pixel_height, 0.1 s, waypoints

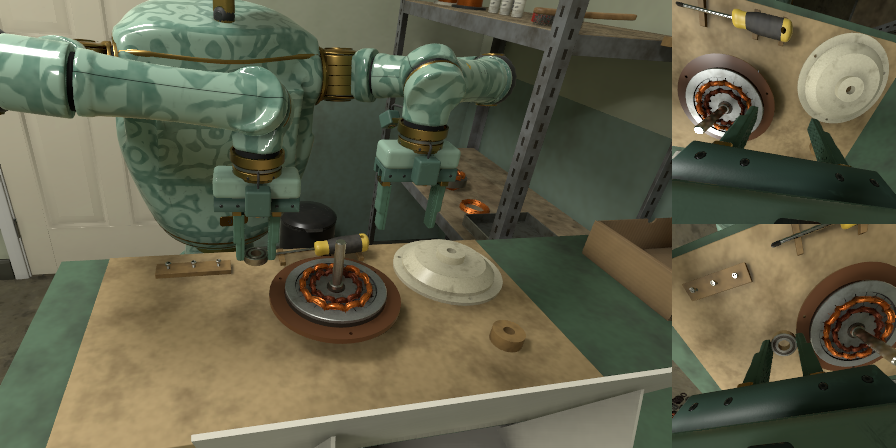R -83 357 549, -1 100 0, 98 1 19, 33. L 137 321 612, 0 100 0, 98 0 22, 70. Base. Camera 471, 4 48 87, 100 -9 0

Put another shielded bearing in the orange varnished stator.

R315226167500500500490 L442225117501500499500
